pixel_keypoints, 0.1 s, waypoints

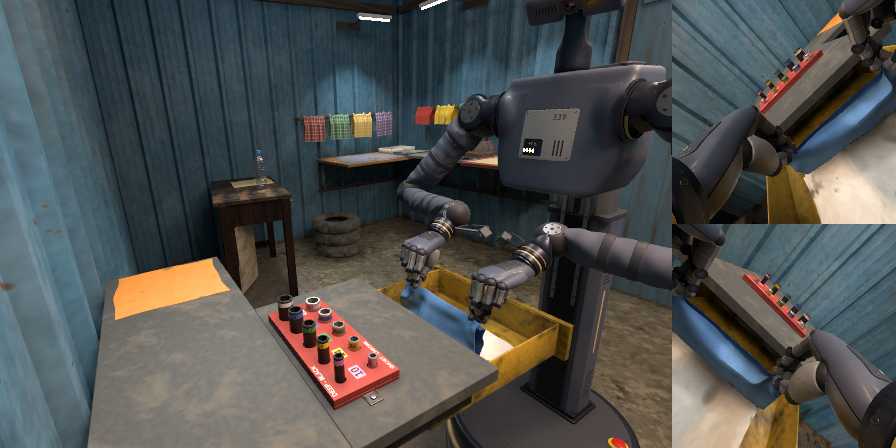R 192 143 873, -31 95 7, -70 -18 -69, 0, tips 17 34 123, 23 48 124, 7 44 124, -10 43 56, -22 41 51. L 285 187 719, -31 95 8, 89 26 37, 0, tips 16 -40 123, 23 -50 126, 5 -38 120, -10 -43 56, -22 -42 51. Base. Camera 1207, -5 -95 -29

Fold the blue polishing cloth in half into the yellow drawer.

R593517500579586500574585501t500517494i498494497m498493496r500500500l500500500 L659554498643638499635635500t501484494i496513495m500501499r500500500l501501501 B500500500
